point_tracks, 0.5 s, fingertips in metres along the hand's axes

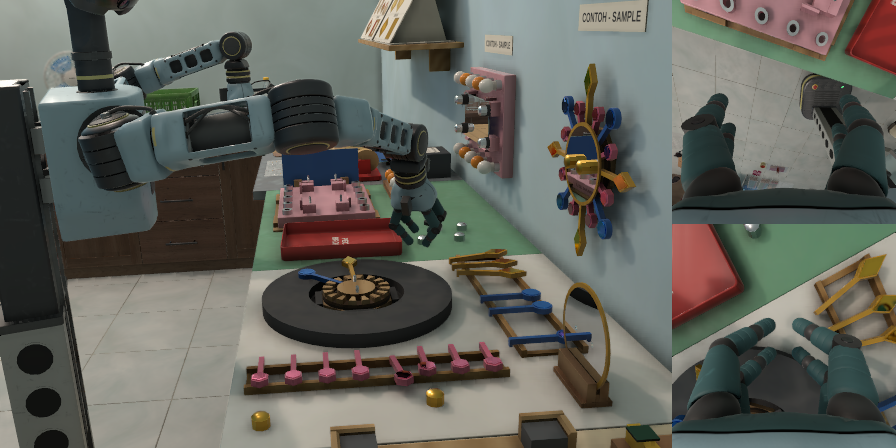R 167 19 1314, 20 75 63, 91 9 -40, 17, tips 19 -16 131, 19 16 131, -19 17 131, -19 -17 131. L -232 -219 1657, 4 96 29, 34 26 -91, 112, tips 19 66 131, 19 -66 131, -19 -66 131, -19 66 131. Base. Camera 488, -4 -96 -29
0: (411.2, 185.0, 1.239)
1: (410.3, 231.8, 1.322)
2: (428.0, 233.6, 1.307)
3 thumb: (0.019, -0.016, 0.131)
4 index: (0.019, 0.016, 0.131)
5 middle: (-0.019, 0.017, 0.131)
6 ring: (-0.019, -0.017, 0.131)
10: (238.3, 87.0, 1.623)
11: (248.1, 139.5, 1.598)
12: (237.1, 132.1, 1.717)
13 thumb: (0.019, 0.066, 0.131)
14 index: (0.019, -0.066, 0.131)
15 middle: (-0.019, -0.066, 0.131)
16 ring: (-0.019, 0.066, 0.131)
base: (0.000, 0.000, 0.000)

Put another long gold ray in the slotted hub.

0: (446.4, 192.3, 1.295)
1: (474.6, 228.6, 1.364)
2: (484.6, 233.4, 1.331)
3 thumb: (0.019, -0.015, 0.131)
4 index: (0.019, 0.017, 0.131)
10: (238.3, 87.1, 1.623)
11: (248.2, 139.5, 1.598)
12: (237.1, 132.2, 1.717)
